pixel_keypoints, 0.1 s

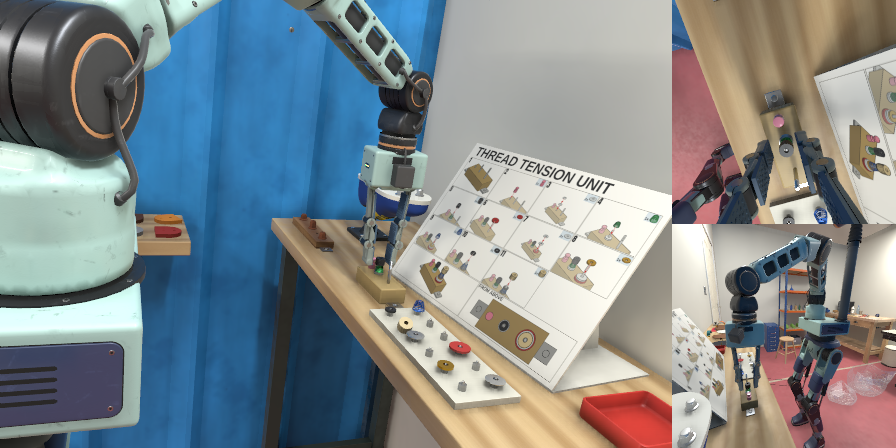R 78 49 999, -13 95 28, 94 3 33, 30. Base. Camera 372, 12 -96 -27

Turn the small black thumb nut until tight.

R553441499534543490552536509 B500500500
